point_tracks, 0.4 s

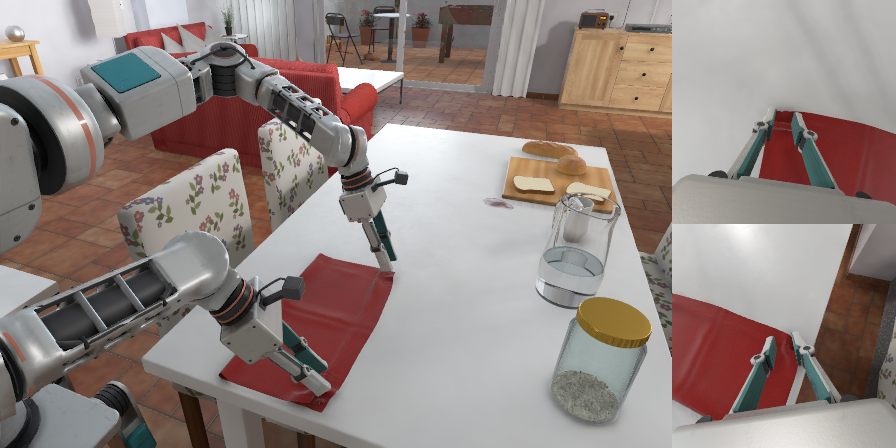R -31 233 694, 57 67 47, 13 49 -86, 28. L 112 74 971, 36 87 34, -35 47 -81, 29. Camera 1341, -1 -87 -49
0: (265.6, 329.6, 0.638)
1: (313.8, 361.2, 0.715)
2: (316.9, 385.4, 0.673)
10: (367.7, 208.7, 0.930)
11: (383.4, 263.3, 0.951)
12: (389.2, 251.4, 0.991)

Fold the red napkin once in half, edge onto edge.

0: (225.6, 306.2, 0.592)
1: (281.8, 339.3, 0.675)
2: (283.2, 371.2, 0.621)
10: (355.5, 175.9, 0.929)
11: (370.5, 232.8, 0.945)
12: (378.5, 219.3, 0.995)
